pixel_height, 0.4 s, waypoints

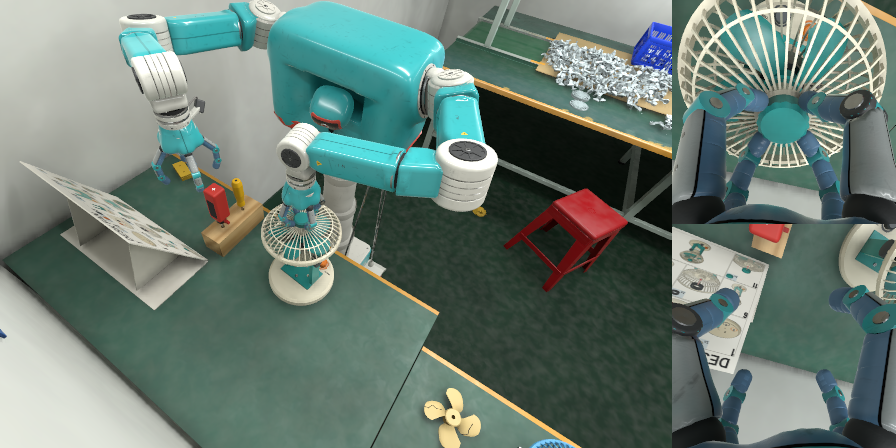R -270 530 551, 0 100 0, 53 0 -85, 89, tips 0 -51 123, 52 0 123, 0 51 123, -51 0 123. L -31 631 518, 2 100 2, 85 -2 53, 37, tips 0 25 122, 25 0 122, 0 -26 122, -25 0 122. Base. Camera 901, 6 78 63, 100 -8 0

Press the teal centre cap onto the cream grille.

R190171370500500500501t500500500i501500500m500500500r499500500 L302212286500500500514t500507501i508500501m500494501r493500501 B500500500
